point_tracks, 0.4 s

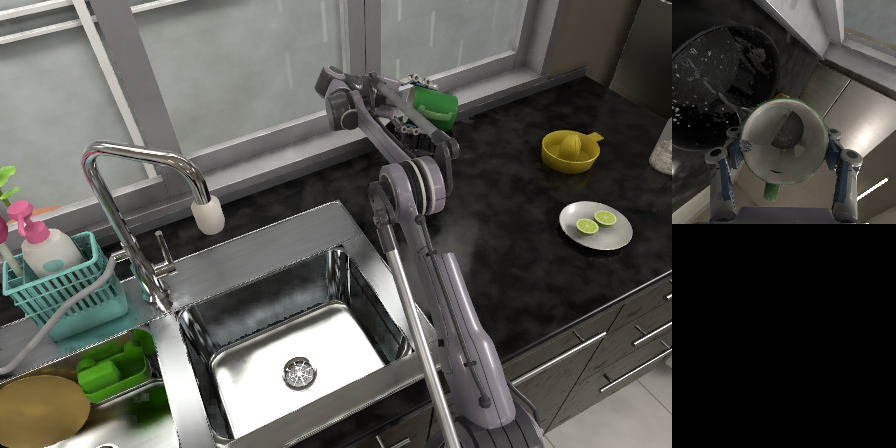R 190 -245 1043, 85 8 52, 21 -96 -19, 77. Camera 1616, -6 -70 -71
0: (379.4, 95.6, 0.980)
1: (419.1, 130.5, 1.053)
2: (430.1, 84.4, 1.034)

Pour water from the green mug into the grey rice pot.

0: (379.2, 95.4, 0.980)
1: (419.6, 128.0, 1.051)
2: (429.5, 86.5, 1.034)
